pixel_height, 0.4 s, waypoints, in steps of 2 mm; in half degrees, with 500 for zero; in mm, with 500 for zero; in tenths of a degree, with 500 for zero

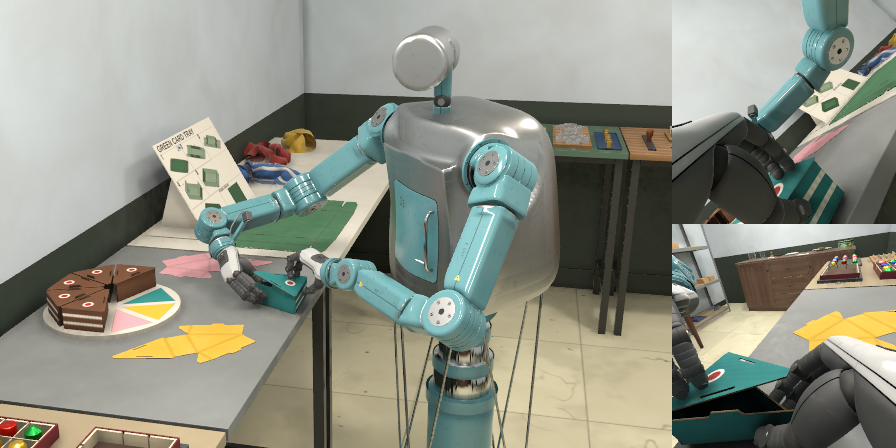R -173 771 1815, 73 67 -12, -21 5 -98, 21, tips 16 19 124, 21 56 124, 4 54 126. L -84 739 1809, -42 76 49, 50 64 -58, 33, tips 15 -22 124, 21 -69 125, 4 -71 125. Base. Camera 1598, 0 31 95, 100 0 0

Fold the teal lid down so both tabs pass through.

R261293413500500500519t500495500i500516501m500515499 L298281429500500500498t500498500i500500500m500501500 B500500500
